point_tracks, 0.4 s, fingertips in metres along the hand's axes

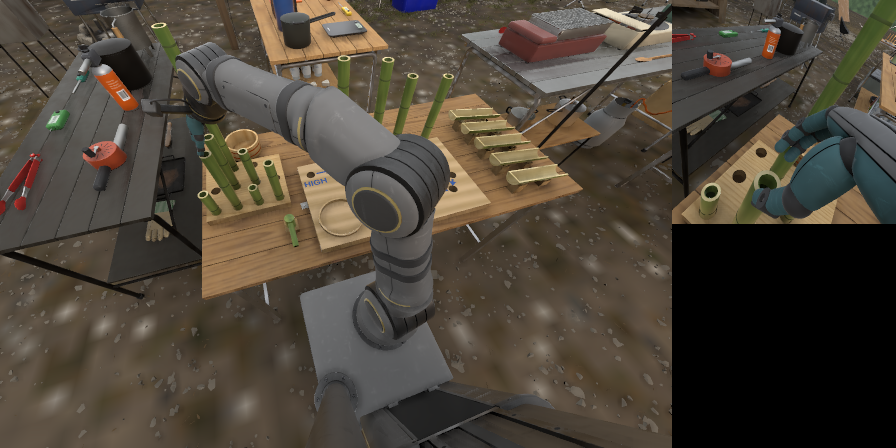R -304 -177 497, -35 62 70, -43 -77 47, 40, tips 13 13 104, 18 65 105, 3 65 105. Base. Head -17 59. Camera 593, 0 -52 -85
0: (192.6, 86.3, 0.413)
1: (199.8, 151.4, 0.483)
2: (195.9, 135.0, 0.511)
3 thumb: (0.013, 0.013, 0.104)
4 index: (0.018, 0.065, 0.105)
5 middle: (0.003, 0.065, 0.105)
base: (0.000, 0.000, 0.000)
head: (-0.299, 1.026)

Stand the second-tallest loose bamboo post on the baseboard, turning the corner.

0: (212.2, 121.0, 0.475)
1: (216.1, 174.3, 0.545)
2: (211.8, 158.6, 0.573)
4 index: (0.018, 0.064, 0.105)
5 middle: (0.003, 0.066, 0.105)
head: (-0.296, 1.027)
